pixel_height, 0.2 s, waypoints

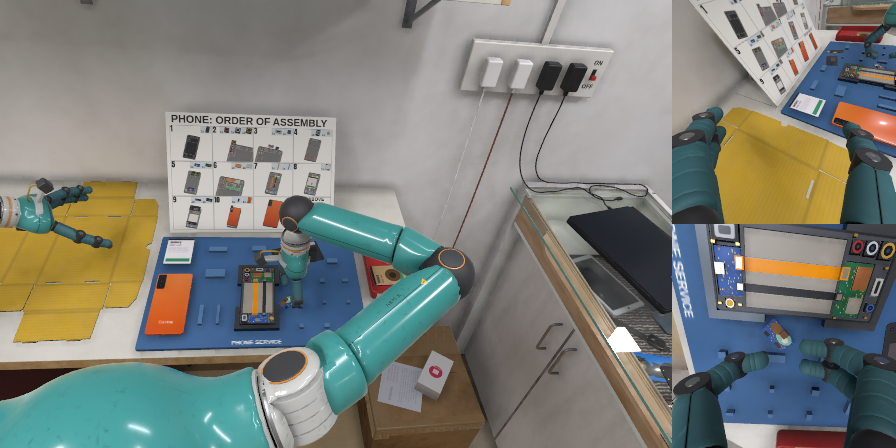R -13 814 692, 0 100 2, -24 -2 97, 29, tips 0 -24 129, 12 23 130, -12 23 130. L -443 694 758, 65 50 57, 56 18 -81, 126, tips 0 75 145, 12 -74 147, -12 -74 147. Base. Camera 849, 7 65 75, 99 -11 0

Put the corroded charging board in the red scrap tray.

R291294026500500500501t500500500i500500500m500501500 L092217155t500500500 B500500500
